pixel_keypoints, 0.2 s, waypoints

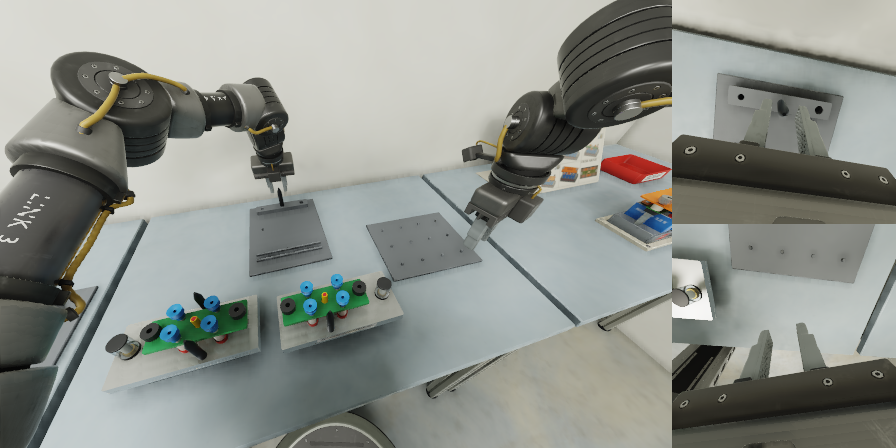R 267 26 424, 0 73 68, 83 -38 41, 30. L -182 -115 707, -7 50 86, 97 -16 17, 30. Base. Head 1 43. Camera 1352, 0 -73 -68

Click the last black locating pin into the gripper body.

R672438500631526501646510500 L436410518451449515435452516 B500500500 E499500
